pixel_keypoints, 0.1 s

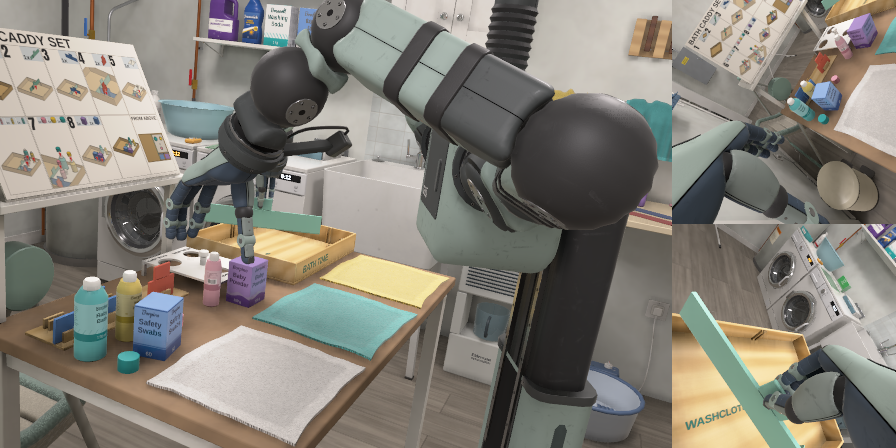R -182 -51 1412, -13 96 25, -19 -28 94, 0, tips 14 33 105, 18 45 106, 5 44 105, -10 42 102. L -130 19 637, -12 96 25, 77 25 -59, 81, tips 13 10 103, 18 -89 104, 3 -89 105, -11 -90 102. Base. Camera 480, 12 -96 -25

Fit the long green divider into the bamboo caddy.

R434393515429467515429464515t502537477i497476486m500493496r500495497 L389361500 B500500500
